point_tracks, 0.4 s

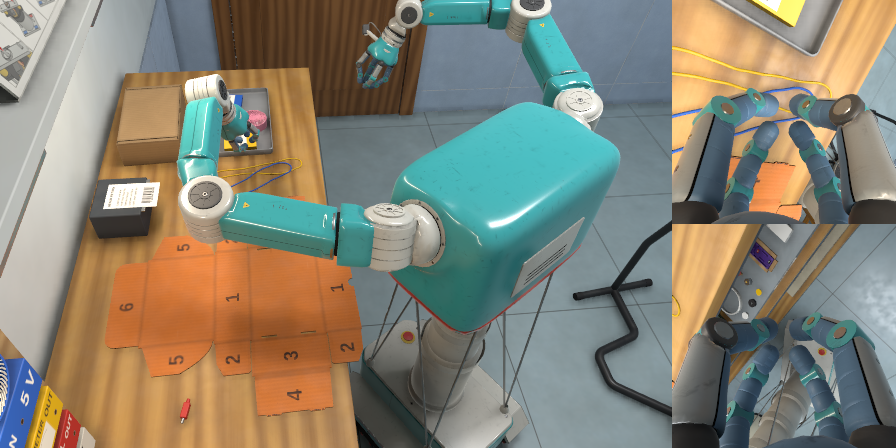R 83 -389 1477, -47 69 55, 88 38 28, 16, tips 0 -15 123, 15 0 123, 0 15 123, -15 0 123. L -219 -205 1301, 21 29 93, 10 -96 28, 16, tips 0 15 123, 15 0 123, 0 -15 123, -15 0 123. Base. Camera 958, 3 -66 -75
0: (388.3, 42.9, 1.411)
1: (359.4, 78.0, 1.472)
2: (370.9, 84.0, 1.483)
3: (0.000, -0.015, 0.123)
4: (0.015, 0.000, 0.123)
5: (0.000, 0.015, 0.123)
6: (-0.015, 0.000, 0.123)
10: (224.2, 114.4, 1.189)
11: (245.3, 131.4, 1.306)
12: (243.1, 145.1, 1.296)
13: (0.000, 0.015, 0.123)
14: (0.015, 0.000, 0.123)
15: (0.000, -0.015, 0.123)
16: (-0.015, 0.000, 0.123)
base: (0.000, 0.000, 0.000)

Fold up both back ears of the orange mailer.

0: (389.1, 42.9, 1.408)
1: (360.1, 78.0, 1.470)
2: (371.5, 84.0, 1.480)
5: (0.000, 0.014, 0.123)
10: (224.8, 114.6, 1.186)
11: (245.7, 131.6, 1.303)
12: (243.6, 145.2, 1.294)
13: (0.000, 0.014, 0.124)
15: (0.000, -0.015, 0.124)
base: (0.011, -0.004, 0.070)
